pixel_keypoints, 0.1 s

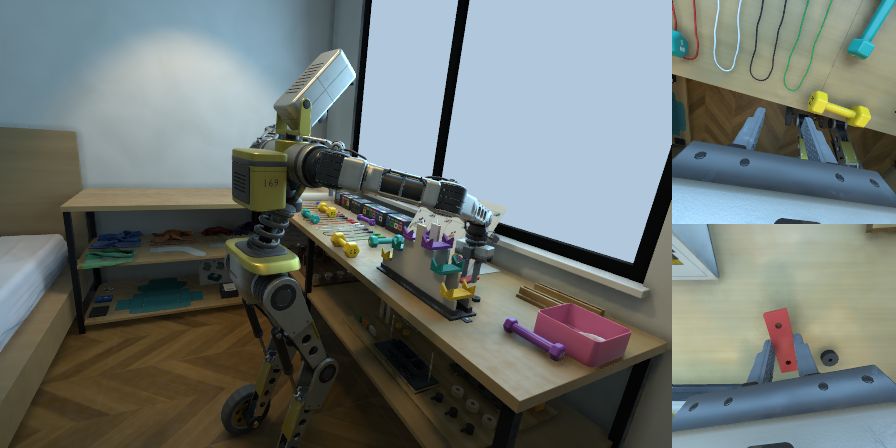R 450 180 1129, -7 97 25, 61 24 -76, 27. L -9 -133 1523, -7 96 25, 47 26 -84, 52. Base. Camera 471, 8 -96 -25

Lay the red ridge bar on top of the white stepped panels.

R636508488628558480632561498 L499416500 B500500500
